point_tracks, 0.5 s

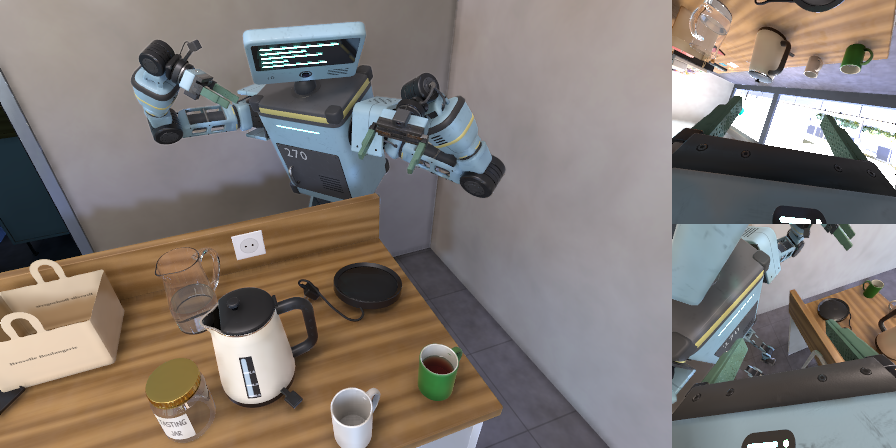R -297 -343 1066, 85 47 24, 3 40 -92, 110. L 115 -146 873, -43 85 -29, 88 33 -35, 110. Camera 1626, -5 -83 -56
0: (187.9, 75.7, 1.037)
1: (233.4, 97.4, 1.125)
2: (223.0, 102.4, 1.006)
10: (405.2, 118.5, 0.908)
11: (412.3, 167.0, 0.850)
12: (359.6, 151.6, 0.895)

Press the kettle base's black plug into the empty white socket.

10: (405.2, 120.3, 0.905)
11: (411.8, 170.4, 0.852)
12: (359.1, 153.1, 0.892)
